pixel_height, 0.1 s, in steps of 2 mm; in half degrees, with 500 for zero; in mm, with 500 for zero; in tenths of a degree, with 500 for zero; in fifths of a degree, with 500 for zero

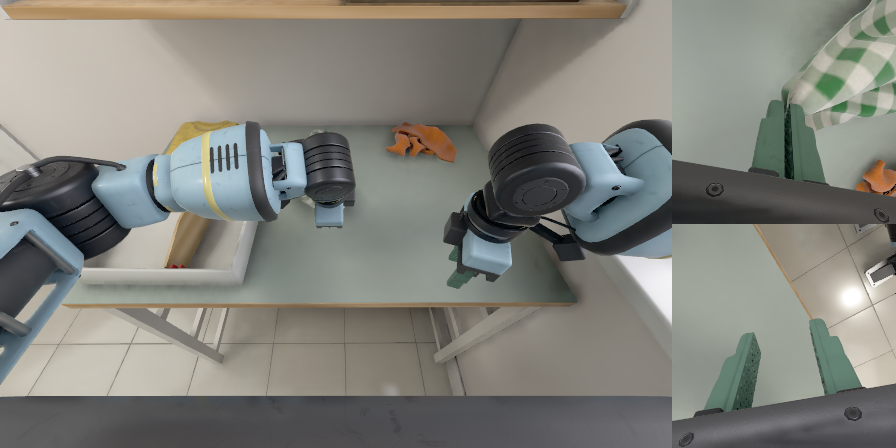R 200 379 203, 1 100 0, -32 1 -95, 40. L -12 411 360, 0 90 43, 0 -43 90, 3. Base. Head 0 52. Camera 1279, 0 79 62, 100 0 0

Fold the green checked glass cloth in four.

R454267450500500500500 L329209433500500500502 B501500500
